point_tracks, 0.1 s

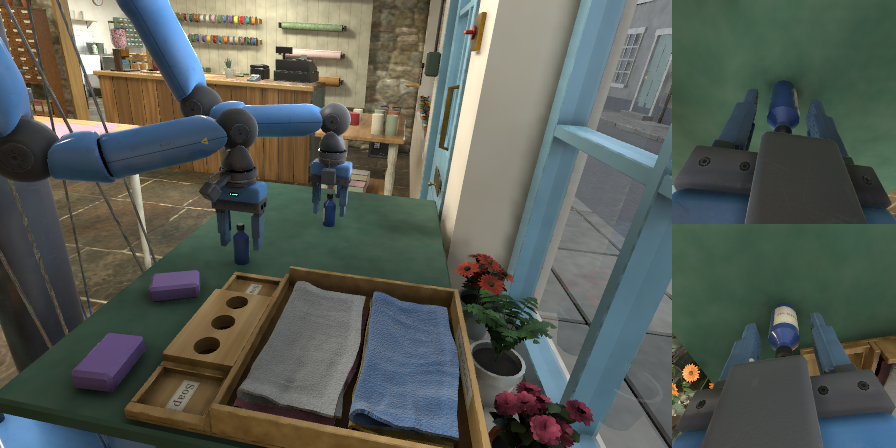R -192 33 788, -6 91 40, 98 12 -13, 58. L -17 -38 987, -6 91 40, -98 -12 13, 57. Base. Camera 1189, 6 -91 -40
0: (238.1, 183.0, 0.739)
1: (222.7, 237.0, 0.793)
2: (258.9, 241.9, 0.783)
10: (331.0, 162.1, 0.939)
11: (313.8, 206.4, 0.993)
12: (343.3, 209.9, 0.982)
base: (0.000, 0.000, 0.000)

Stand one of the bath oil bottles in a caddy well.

0: (237.8, 185.3, 0.741)
1: (222.5, 239.0, 0.795)
2: (258.6, 243.8, 0.784)
10: (331.0, 162.1, 0.939)
11: (313.8, 206.4, 0.992)
12: (343.3, 209.9, 0.982)
